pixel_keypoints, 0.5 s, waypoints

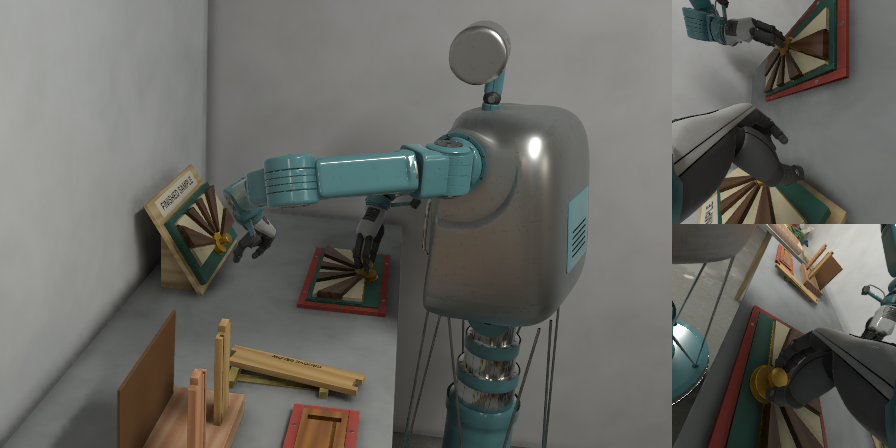R 80 94 1871, -7 94 35, -48 27 -83, 33, tips 15 23 125, 25 70 126, 6 71 126. L -207 74 1735, -47 71 53, -65 13 -75, 26, tips 15 -18 124, 15 -75 126, 7 -44 74. Base. Camera 1529, 7 -94 -34

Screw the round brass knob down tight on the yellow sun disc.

R535487500526550497535558502t500506500i499494500m500494499 L432491500t500500500i500500500m500500499 B500500500
